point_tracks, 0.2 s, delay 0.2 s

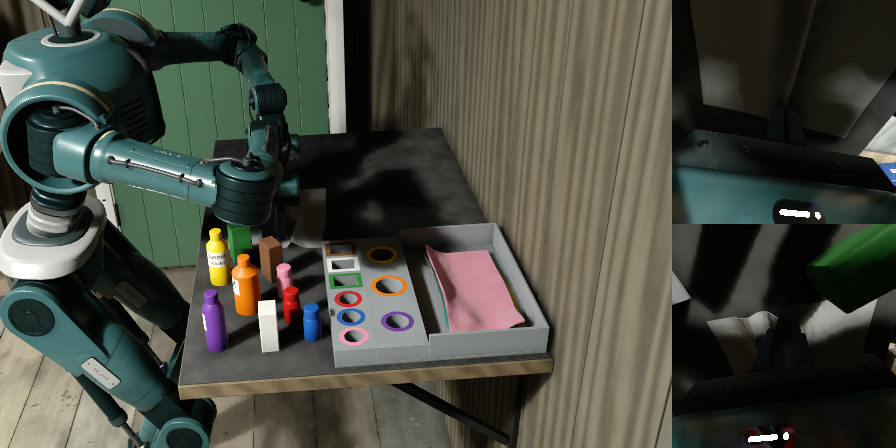R -122 20 1523, 3 86 51, -100 4 -2, 21. L -129 -75 1689, 4 86 50, -100 6 -2, 2. Base. Camera 1608, -3 -87 -50
0: (268.3, 178.8, 1.463)
1: (283.2, 232.8, 1.524)
2: (262.2, 233.8, 1.523)
10: (271.4, 138.0, 1.628)
11: (270.8, 188.9, 1.689)
12: (281.0, 188.3, 1.689)
base: (0.000, 0.000, 0.000)

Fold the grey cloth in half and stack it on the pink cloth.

0: (269.5, 178.7, 1.462)
1: (284.5, 232.7, 1.523)
2: (263.2, 233.6, 1.522)
10: (271.7, 139.7, 1.630)
11: (271.4, 190.5, 1.691)
12: (280.6, 190.0, 1.691)
